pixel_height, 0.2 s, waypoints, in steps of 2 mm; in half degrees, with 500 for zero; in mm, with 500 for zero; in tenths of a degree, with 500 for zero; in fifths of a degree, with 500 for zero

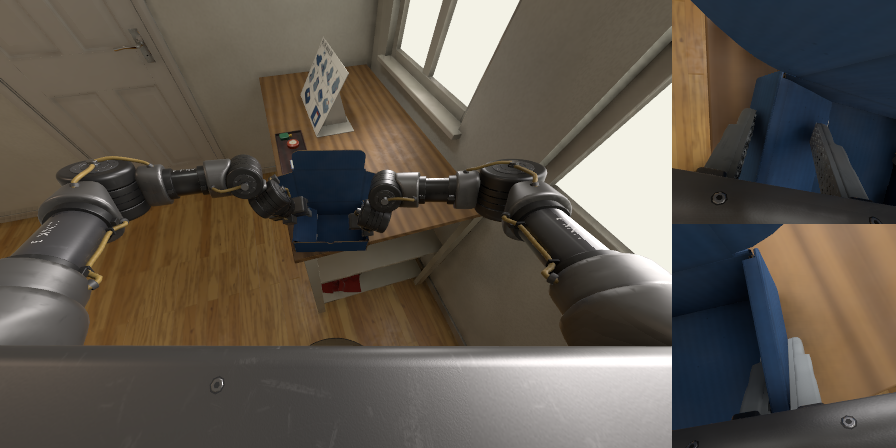R 93 646 436, -2 88 48, 100 0 3, 9. L -117 604 444, 23 88 42, 96 -27 4, 48. Base. Head 0 56. Camera 1468, 0 83 56, 100 0 0

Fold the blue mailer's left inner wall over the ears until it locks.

R361223411503499500491 L300217423498500522489 B500500500
